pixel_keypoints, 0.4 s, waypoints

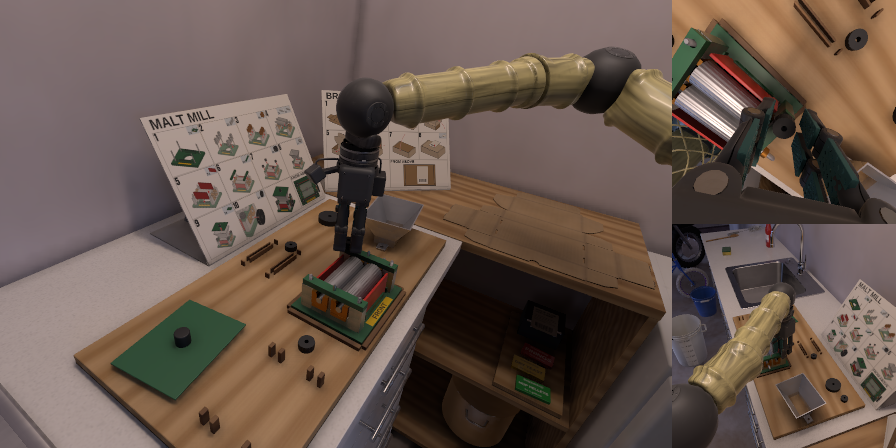R 24 23 658, -9 86 50, 8 -49 87, 32. Base. Camera 1363, 9 -86 -50

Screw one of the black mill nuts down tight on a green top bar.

R519428500508519526515515475 B500500500
